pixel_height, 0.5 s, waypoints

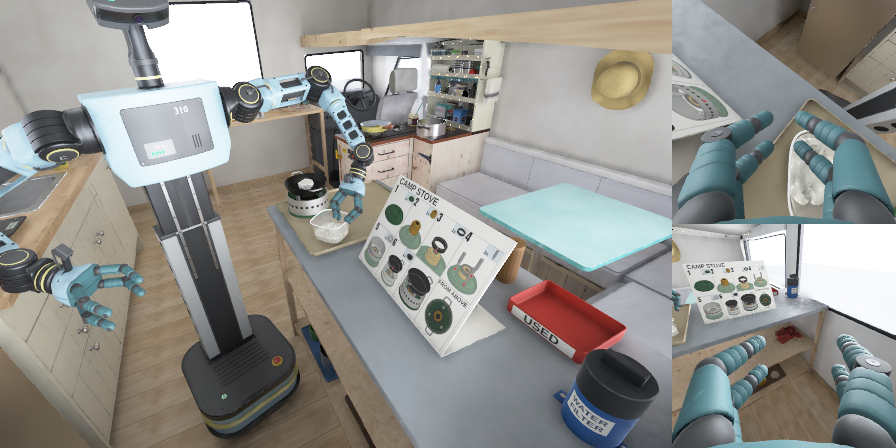R -442 418 478, 96 26 -10, -10 0 -99, 74, tips 18 -27 131, 19 63 131, -19 63 131, -19 -27 131. L -10 516 924, -37 77 -53, -89 -12 44, 22, tips 19 19 131, 19 -19 131, -19 -19 131, -19 19 131. Base. Camera 637, -3 51 86, 100 6 0

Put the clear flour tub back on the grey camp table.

R128294219500500500501t500500500i500500500m500500500r500500500 L342216099490505504501t500500500i500500500m500500500r500500500 B500500500
